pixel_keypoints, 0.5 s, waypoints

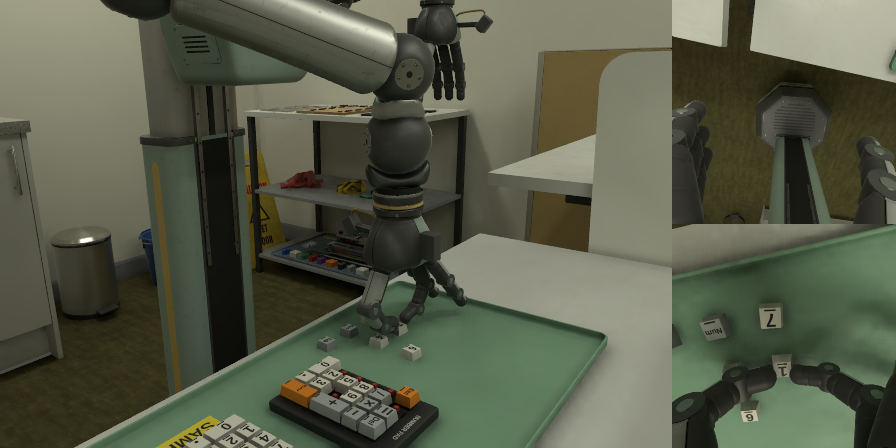R 79 128 704, 4 96 28, 72 -22 66, 10, tips 0 -15 129, 23 100 132, 0 12 130, -23 101 131. L 178 -236 1015, 2 96 27, -53 24 -81, 126, tips 0 76 145, 23 -74 147, 0 -74 147, -23 -74 147. Base. Camera 327, -2 -96 -27

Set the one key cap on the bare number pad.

R553487454549633461559625453t500503499i500493506m500496498r500492507 L599200500580308500611302500 B500500500
